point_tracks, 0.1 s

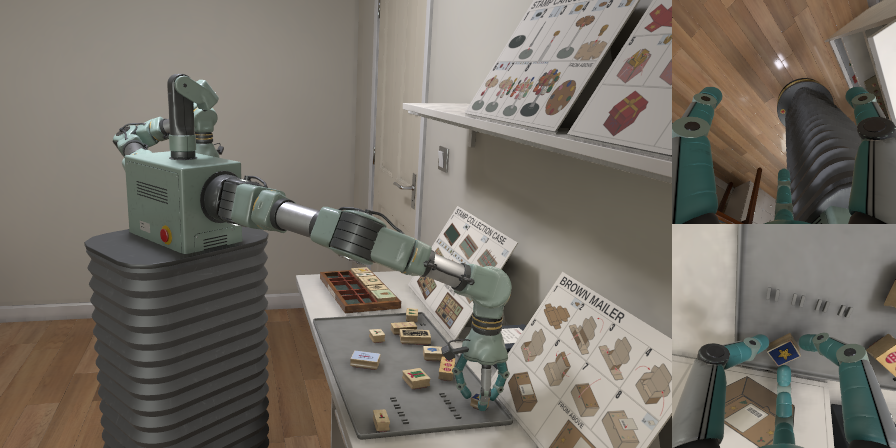R 299 357 1260, -2 97 25, 11 -25 96, 40, tips 0 -28 147, 25 14 147, -24 14 147. L -426 -116 1988, -2 97 25, 100 -1 9, 142, tips 0 82 147, 71 -41 147, -71 -41 147. Base. Camera 1507, 2 -97 -25
0: (484.3, 342.3, 1.230)
1: (481.6, 403.4, 1.231)
2: (478.1, 388.1, 1.289)
3: (0.000, -0.028, 0.147)
4: (0.025, 0.014, 0.147)
5: (-0.024, 0.014, 0.147)
10: (203.2, 150.7, 1.958)
11: (229.7, 187.3, 1.996)
12: (179.3, 187.4, 1.981)
13: (0.000, 0.082, 0.147)
14: (0.071, -0.041, 0.147)
15: (-0.071, -0.041, 0.147)
base: (0.000, 0.000, 0.000)

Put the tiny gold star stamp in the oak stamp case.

0: (484.3, 342.3, 1.230)
1: (481.3, 402.4, 1.234)
2: (478.3, 389.1, 1.285)
3: (0.000, -0.022, 0.147)
4: (0.021, 0.012, 0.147)
5: (-0.019, 0.011, 0.147)
10: (203.1, 150.7, 1.959)
11: (229.7, 187.3, 1.996)
12: (179.3, 187.4, 1.981)
